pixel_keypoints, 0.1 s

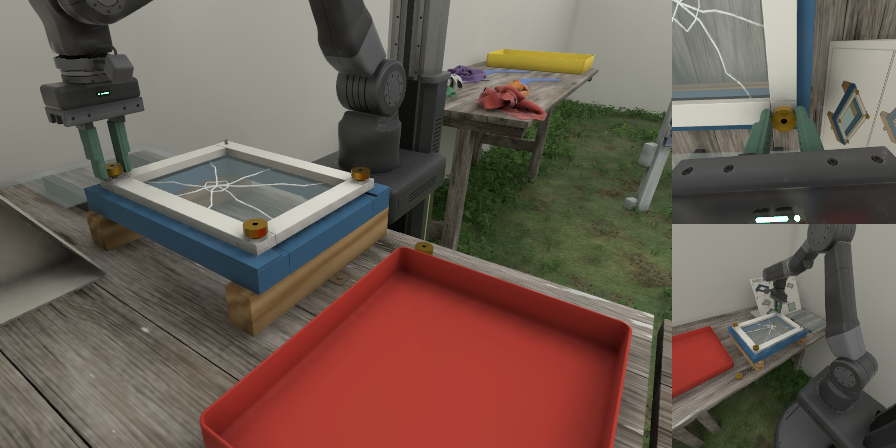R -327 -84 621, -1 89 46, -54 39 -74, 26. Base. Camera 336, 1 -89 -46

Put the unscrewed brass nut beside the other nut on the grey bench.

R254282498280407485273414512 B500500500
